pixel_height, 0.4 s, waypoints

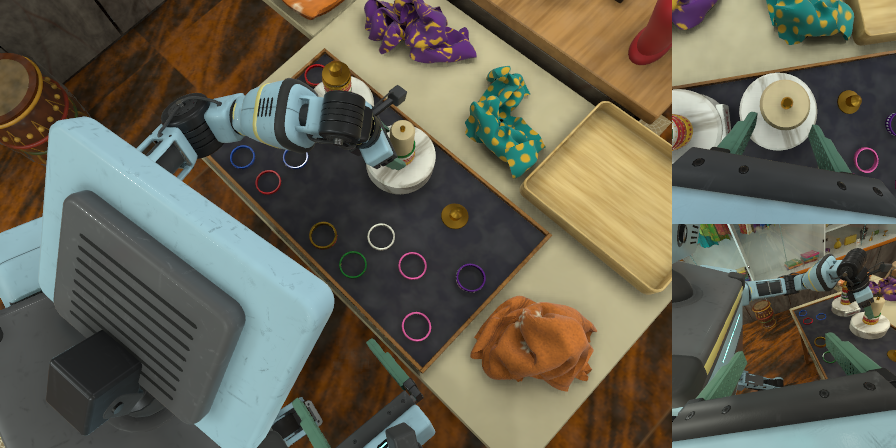R -54 648 -10, -57 40 72, 79 4 61, 110. L 32 882 427, 40 90 16, 36 1 -93, 72. Base. Camera 1004, -8 95 29, 100 9 0

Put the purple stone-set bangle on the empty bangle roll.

L392190106500512499500 B500500500
